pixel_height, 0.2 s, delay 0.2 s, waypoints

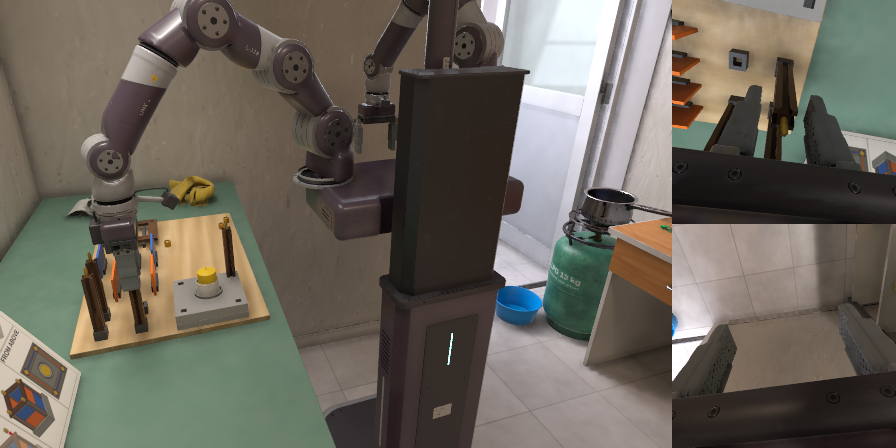R 115 349 1320, 0 100 0, -94 0 -34, 94. L -368 434 729, 1 100 0, 34 0 -94, 40. Base. Camera 563, 0 41 91, 100 -1 0

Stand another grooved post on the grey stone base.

R374146213 L130276129499500500471 B500500500
